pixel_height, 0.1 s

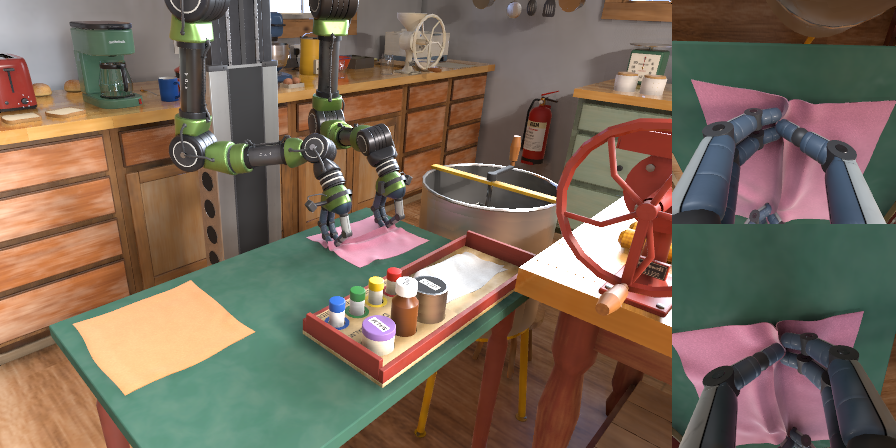R 9 569 1155, 0 100 1, -62 -1 78, 0, tips 0 -8 140, 12 5 142, -12 2 143. L 155 568 1262, 0 100 0, 64 0 -77, 0, tips 0 0 138, 12 -11 143, -12 -9 144. Base. Camera 582, 1 41 91, 100 -2 0

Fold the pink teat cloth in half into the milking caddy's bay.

R334240014t500513493i500492496m500486493 L387224015t500489495i500511496m500514494 B500500500
